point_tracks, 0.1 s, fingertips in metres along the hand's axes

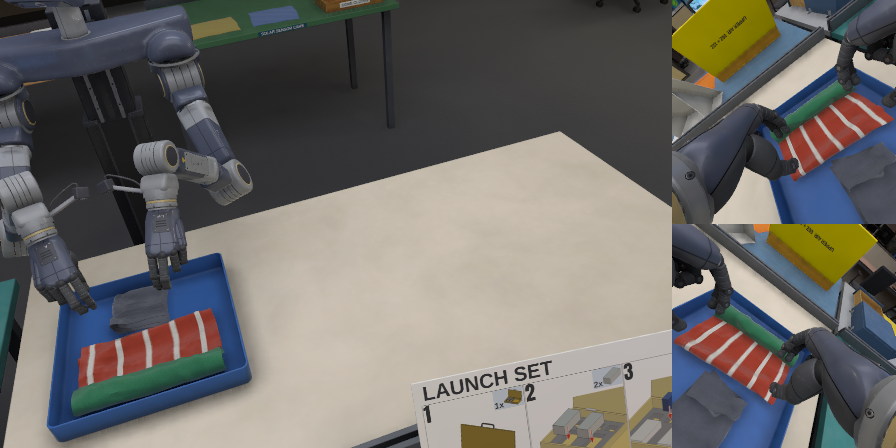R -500 145 1124, 21 73 65, 42 54 -73, 43, tips 15 18 125, 24 76 126, 7 75 125, -10 41 66, -22 39 60. L -354 103 1154, -3 80 60, -22 -59 78, 42, tips 15 -18 125, 24 -76 125, 6 -75 125, -10 -41 66, -22 -39 60. Base. Camera 916, -10 -79 -60
0: (52.5, 253.9, 1.046)
1: (83.4, 285.8, 1.147)
2: (86.3, 305.6, 1.101)
3 thumb: (0.015, 0.018, 0.125)
4 index: (0.024, 0.076, 0.126)
5 middle: (0.007, 0.075, 0.125)
6 ring: (-0.010, 0.041, 0.066)
7 little: (-0.022, 0.039, 0.060)
10: (152.9, 226.7, 1.082)
11: (162.8, 263.4, 1.178)
12: (162.1, 283.5, 1.130)
13 thumb: (0.015, -0.018, 0.125)
14 index: (0.024, -0.076, 0.125)
15 middle: (0.006, -0.075, 0.125)
16 ring: (-0.010, -0.041, 0.066)
17 little: (-0.022, -0.039, 0.060)
base: (0.000, 0.000, 0.000)

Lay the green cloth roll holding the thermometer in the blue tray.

done
